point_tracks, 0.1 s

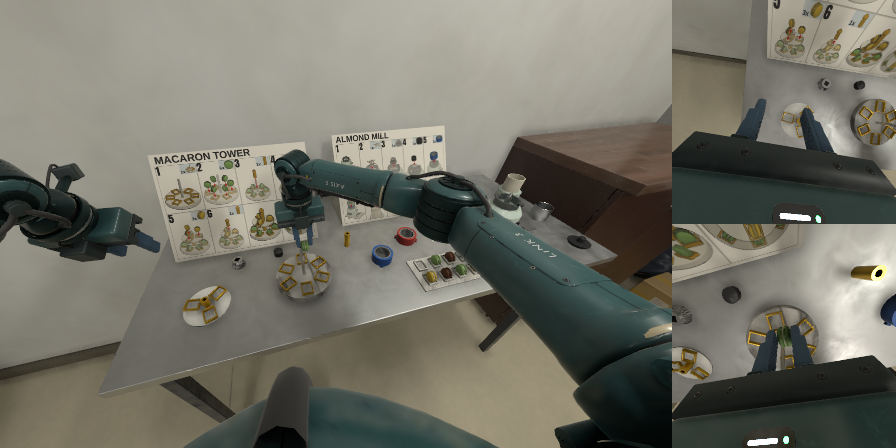R -85 45 596, 2 78 63, 97 -18 19, 20. L -385 46 432, -8 39 92, 99 -11 13, 49. Base. Camera 503, 0 -77 -63
0: (297.6, 202.4, 0.520)
1: (295.6, 241.5, 0.592)
2: (310.6, 238.6, 0.599)
10: (73.9, 222.7, 0.322)
11: (155.1, 244.9, 0.437)
12: (115.7, 249.2, 0.428)
base: (0.000, 0.000, 0.000)

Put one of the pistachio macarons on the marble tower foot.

0: (292.9, 205.4, 0.528)
1: (291.5, 243.8, 0.599)
2: (306.0, 241.1, 0.607)
10: (73.9, 222.6, 0.322)
11: (155.2, 244.9, 0.437)
12: (115.8, 249.2, 0.428)
